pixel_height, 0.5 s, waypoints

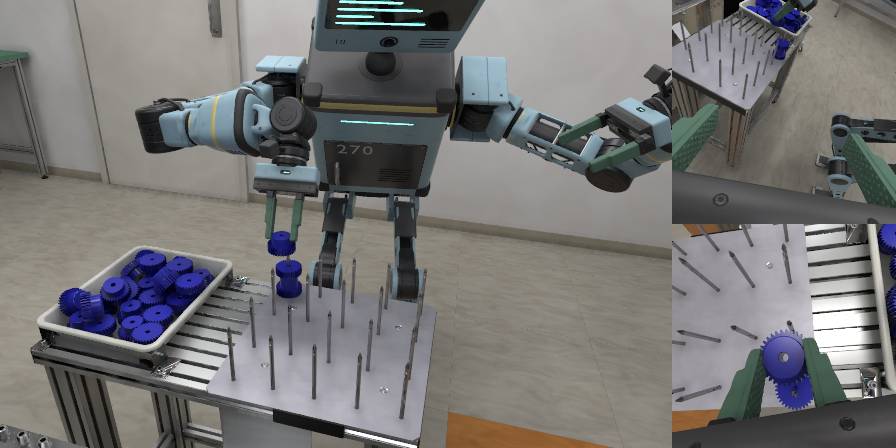R -86 401 765, -7 85 -53, -99 -1 13, 33. L 434 247 811, -87 50 1, -3 -8 100, 110. Base. Camera 555, 1 44 90, 100 -3 0

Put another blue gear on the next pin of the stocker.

R320229152500498499467 L580149307 B500501500
